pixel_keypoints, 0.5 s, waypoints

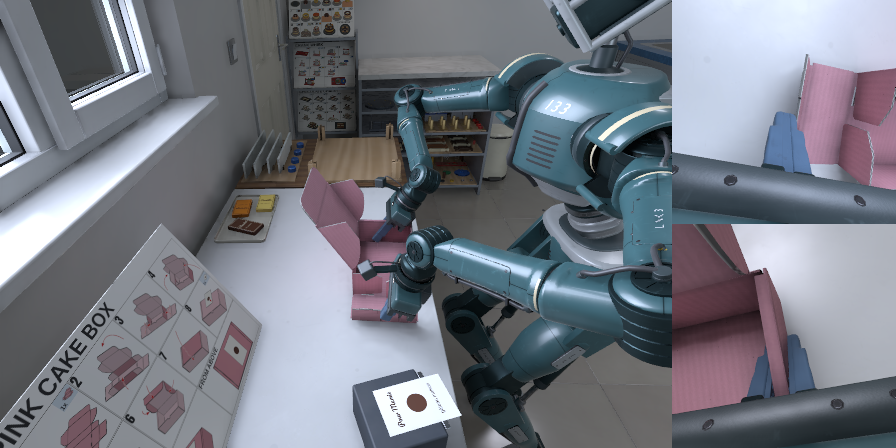R 115 32 1086, -52 69 51, 10 -54 83, 9. L 101 177 777, -24 67 70, 15 -68 71, 0. Base. Camera 641, -4 -84 -54

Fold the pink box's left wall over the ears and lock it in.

R566475508539524510539517503 L571569530550612529548628524 B500500500
